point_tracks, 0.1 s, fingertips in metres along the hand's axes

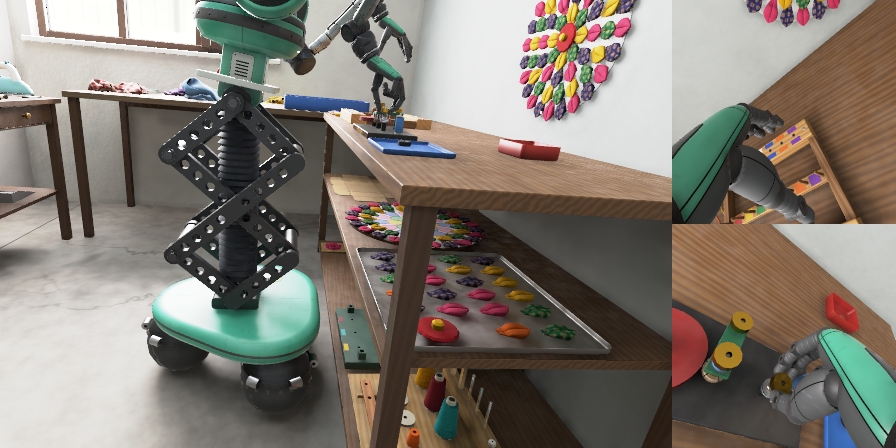R 140 -332 1140, -9 94 32, 99 10 -3, 17, tips 15 32 124, 22 64 126, 3 65 125, -10 40 63, -21 39 57. L 209 -613 1469, -9 95 31, -99 -5 -12, 96, tips 15 12 123, 21 -106 124, 4 -106 125, -13 -107 122, -28 -104 102. Base. Camera 916, 9 -95 -31
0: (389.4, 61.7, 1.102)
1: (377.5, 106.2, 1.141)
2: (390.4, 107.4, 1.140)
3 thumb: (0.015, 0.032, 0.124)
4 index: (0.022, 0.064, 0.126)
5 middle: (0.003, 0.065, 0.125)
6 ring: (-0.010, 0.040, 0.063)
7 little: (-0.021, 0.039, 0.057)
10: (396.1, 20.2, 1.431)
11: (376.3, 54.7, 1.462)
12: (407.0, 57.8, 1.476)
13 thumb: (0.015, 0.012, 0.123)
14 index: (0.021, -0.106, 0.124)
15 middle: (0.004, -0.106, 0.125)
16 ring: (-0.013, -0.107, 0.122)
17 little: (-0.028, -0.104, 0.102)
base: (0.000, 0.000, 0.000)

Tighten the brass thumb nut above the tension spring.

0: (389.8, 61.5, 1.101)
1: (380.9, 106.3, 1.141)
2: (387.9, 107.0, 1.139)
3 thumb: (0.020, 0.070, 0.104)
4 index: (0.020, 0.041, 0.116)
5 middle: (0.005, 0.044, 0.115)
6 ring: (-0.010, 0.040, 0.061)
7 little: (-0.020, 0.040, 0.055)
